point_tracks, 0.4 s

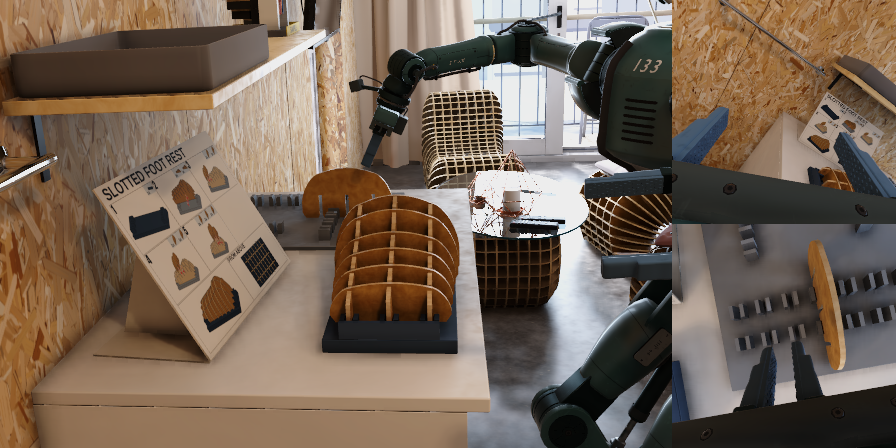R 68 -137 1712, -36 87 32, 12 -30 95, 18. L 258 1 775, -98 7 20, 11 -62 77, 110. Base. Camera 546, -5 -95 -30
0: (388.8, 106.2, 1.674)
1: (366.2, 160.4, 1.694)
2: (367.7, 156.4, 1.730)
10: (739.4, 215.0, 0.751)
11: (595.1, 184.2, 0.825)
12: (615.3, 269.4, 0.724)
base: (0.000, 0.000, 0.000)

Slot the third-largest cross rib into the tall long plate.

0: (382.7, 107.4, 1.735)
1: (360.5, 159.5, 1.756)
2: (362.1, 155.5, 1.792)
10: (739.3, 215.0, 0.751)
11: (595.0, 184.2, 0.825)
12: (615.2, 269.4, 0.724)
